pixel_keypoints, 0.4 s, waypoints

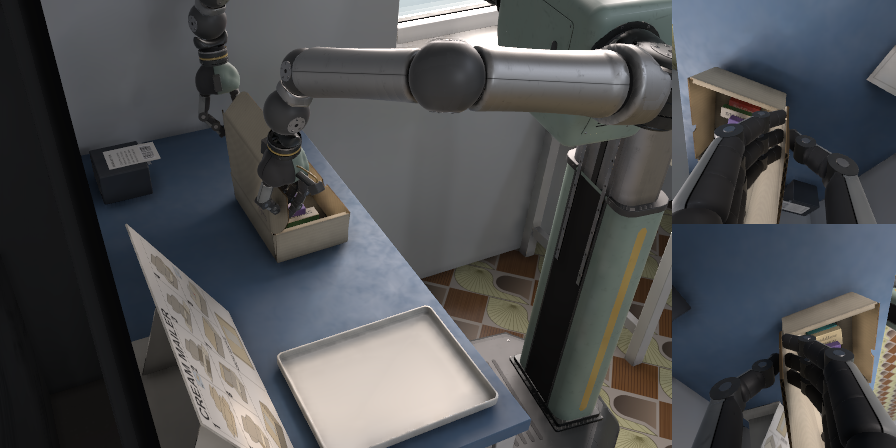R -237 -204 1621, 9 89 45, 98 -15 10, 0, tips 0 -8 143, 23 6 146, 0 6 146, -23 7 146. L -106 -36 1413, -11 64 76, -74 46 -49, 0, tips 0 9 144, 23 -5 146, 0 -6 146, -23 -6 146. Base. Camera 1820, 1 -78 -62

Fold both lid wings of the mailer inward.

R387277502392358503403358496t500526484i500486493m500486493r500483492 L451399504446470505451455509t500474483i500514493m500514493r500518492 B500500500
